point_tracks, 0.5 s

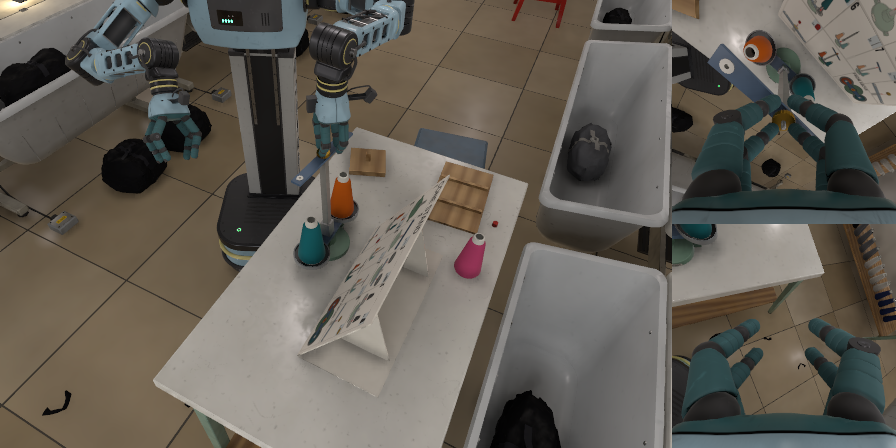R -364 -159 1054, 14 98 15, -69 20 -70, 50, tips 18 -33 131, 19 33 131, -19 33 131, -19 -33 131. L -13 -166 978, -4 67 74, 25 72 -65, 6, tips 19 11 131, 19 -11 131, -19 -14 132, -19 13 132. Base. Camera 942, 3 -67 -74
0: (165.8, 100.0, 1.037)
1: (189.6, 152.1, 1.079)
2: (161.4, 155.0, 1.030)
3: (0.018, -0.033, 0.131)
4: (0.019, 0.033, 0.131)
5: (-0.019, 0.033, 0.131)
6: (-0.019, -0.033, 0.131)
10: (330.7, 95.1, 0.890)
11: (330.1, 148.6, 0.970)
12: (327.2, 141.2, 0.987)
13: (0.019, 0.011, 0.131)
14: (0.019, -0.011, 0.131)
15: (-0.019, -0.014, 0.132)
16: (-0.019, 0.013, 0.132)
base: (0.000, 0.000, 0.000)

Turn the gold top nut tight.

0: (165.8, 100.5, 1.036)
1: (189.7, 152.6, 1.078)
2: (161.3, 155.6, 1.030)
5: (-0.019, 0.034, 0.131)
6: (-0.019, -0.034, 0.131)
10: (329.9, 100.0, 0.898)
11: (329.0, 152.5, 0.978)
12: (327.7, 144.8, 0.995)
13: (0.019, 0.011, 0.132)
15: (-0.019, 0.000, 0.128)
16: (-0.019, -0.008, 0.123)
